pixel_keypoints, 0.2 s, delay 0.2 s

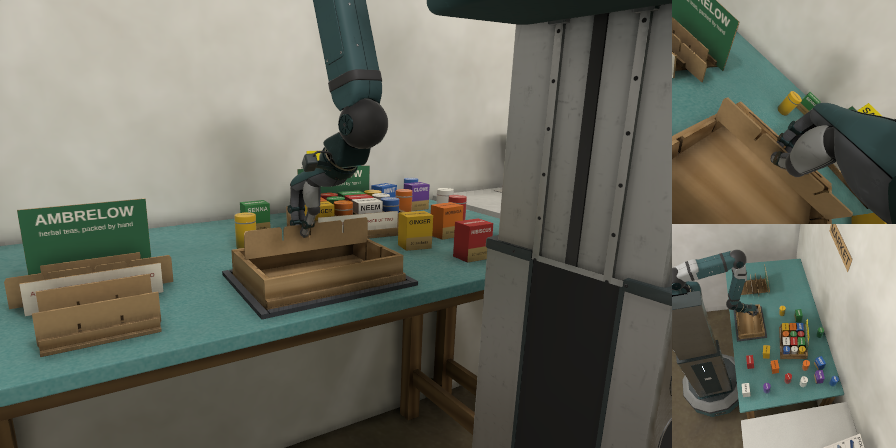R -59 10 886, -12 95 28, -56 -30 77, 0, tips 16 41 123, 22 56 125, 5 54 123. Base. Camera 322, 0 -97 -25

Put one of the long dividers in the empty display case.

R475413502470511502465506502t500505498i500497499m500497499 B500500500
